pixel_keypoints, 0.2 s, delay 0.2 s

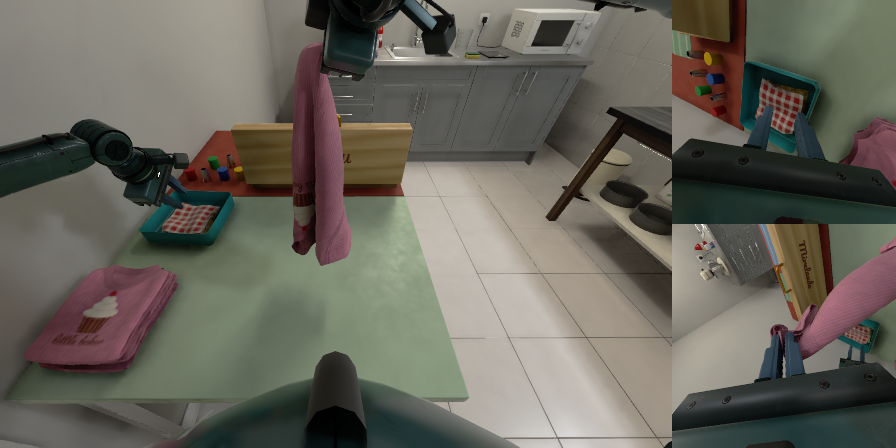R -6 -234 354, -23 -20 95, -13 98 18, 6. L -377 -64 623, 2 33 94, -6 94 -33, 30. Base. Head 0 43. Camera 1348, 0 -73 -68

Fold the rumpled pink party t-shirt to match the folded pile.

R523160499496229500494254498 L306420500
